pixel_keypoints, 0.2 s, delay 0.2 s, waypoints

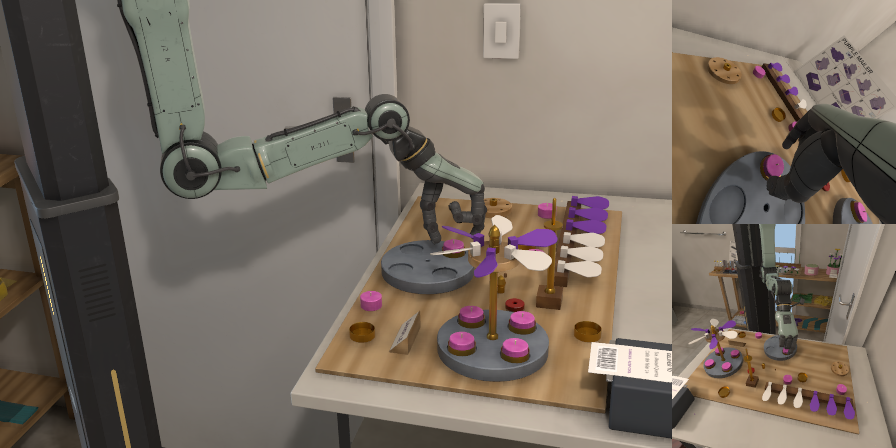R 219 16 1595, 6 94 33, 99 -9 10, 33, tips 20 20 148, 20 93 149, 8 52 89, -14 48 79. Base. Camera 1622, -6 -90 -42

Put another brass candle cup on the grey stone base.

R652400510636494510668490510t500498500i500502500m500500500r500500501 B500500500
